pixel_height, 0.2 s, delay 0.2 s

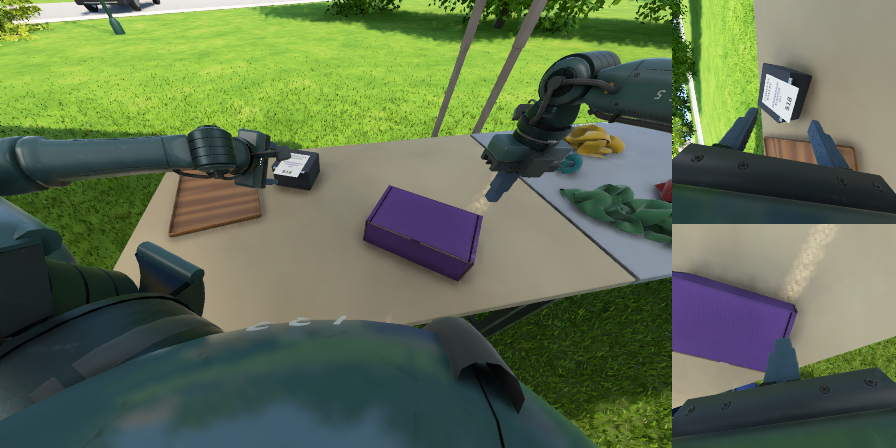R 327 308 351, -1 100 1, 100 1 -1, 0. L -154 323 479, 19 63 75, -16 78 -61, 69. Base. Head 26 49. Camera 470, 0 75 66, 100 0 0

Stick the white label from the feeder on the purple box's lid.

R495194163499498498501 L270164147502499500494 B500500500
